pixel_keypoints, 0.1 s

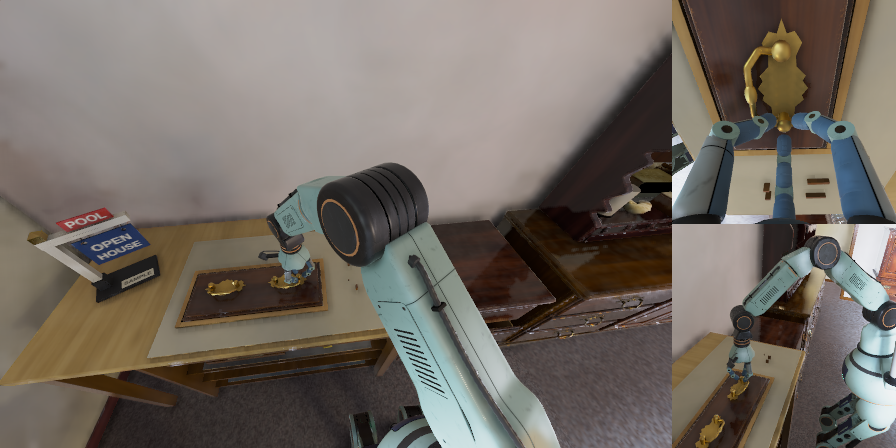R -126 170 754, 1 69 72, 42 -65 63, 22, tips 0 -19 147, 17 9 146, -16 9 146. Base. Camera 724, 0 -69 -72

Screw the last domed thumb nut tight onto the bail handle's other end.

R457544505458584500465565509t500500500i500500500m500500500 B500500500
